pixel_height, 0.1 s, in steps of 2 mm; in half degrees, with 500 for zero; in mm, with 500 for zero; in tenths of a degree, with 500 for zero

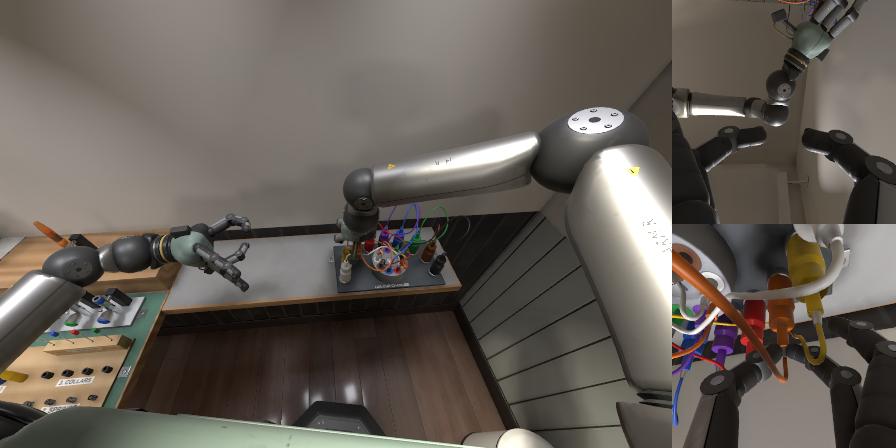R 67 531 461, 6 86 51, -99 0 13, 2, tips 0 -10 145, 23 49 147, 0 9 146, -23 41 146. L -181 368 313, 99 -5 15, -15 -4 99, 30, tips 0 25 129, 23 -101 131, 0 -23 130, -23 -100 132. Base. Camera 1512, 0 72 69, 100 0 0

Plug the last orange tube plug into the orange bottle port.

R357235488499500500498t500505498i500500500m500489496r500500500 L249236572t500501500i500498498m500500500r500496496 B500500500
